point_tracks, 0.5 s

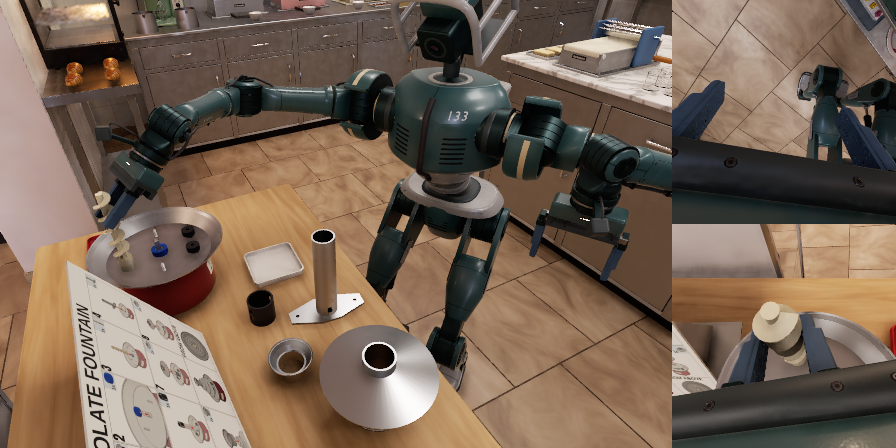R -427 -13 788, -55 83 -3, -67 -42 61, 32. L 428 67 776, 2 81 58, -83 -31 47, 110. Base. Camera 668, -2 -81 -58
0: (142.6, 163.0, 0.792)
1: (111.0, 222.1, 0.772)
2: (101.5, 210.7, 0.804)
10: (589.3, 204.9, 0.707)
11: (530.9, 247.6, 0.807)
12: (607.7, 272.6, 0.746)
base: (0.000, 0.000, 0.000)

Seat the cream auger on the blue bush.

0: (140.5, 155.6, 0.784)
1: (108.2, 214.6, 0.765)
2: (99.5, 204.3, 0.794)
10: (589.2, 204.6, 0.707)
11: (530.9, 247.4, 0.807)
12: (607.6, 272.3, 0.746)
